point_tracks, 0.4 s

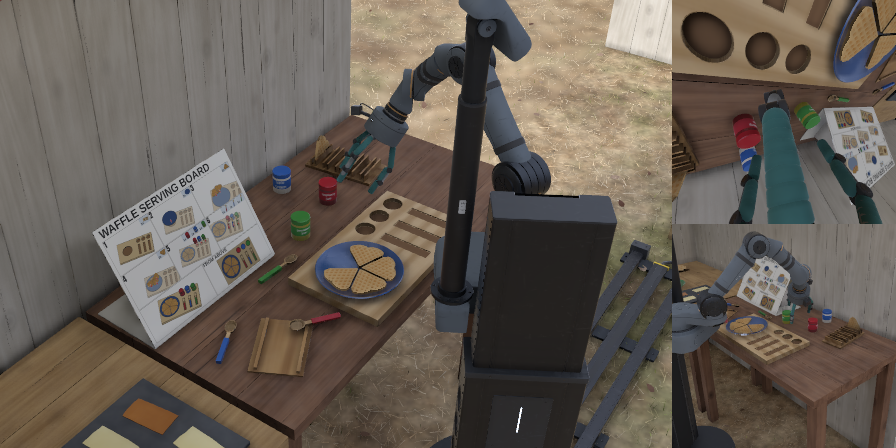R 41 -118 2373, -52 77 36, 36 58 -73, 106. Base. Camera 1468, 0 -79 -61
0: (375.3, 140.7, 2.330)
1: (341.7, 164.8, 2.419)
2: (359.7, 191.1, 2.327)
base: (0.000, 0.000, 0.000)

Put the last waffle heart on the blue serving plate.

0: (380.1, 130.9, 2.421)
1: (336.7, 133.5, 2.491)
2: (349.5, 171.5, 2.435)
